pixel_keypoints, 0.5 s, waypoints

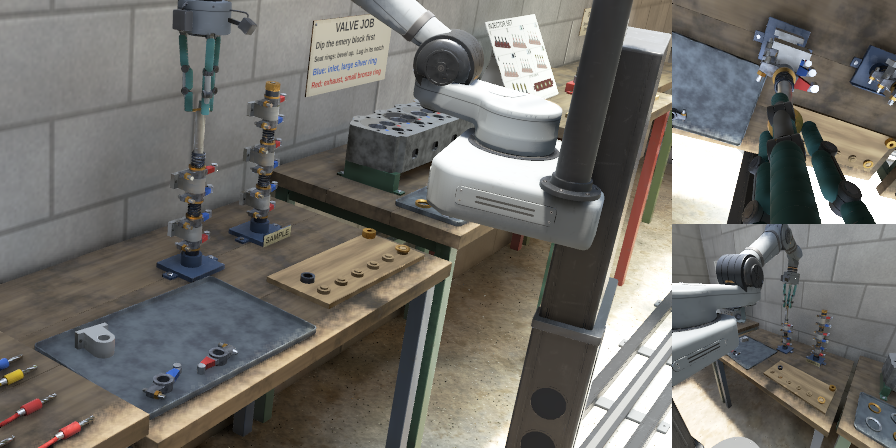R -260 -229 1741, -8 95 29, -46 -29 84, 32. Base. Camera 812, 12 -92 -37

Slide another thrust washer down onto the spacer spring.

R372232489370330501362316497
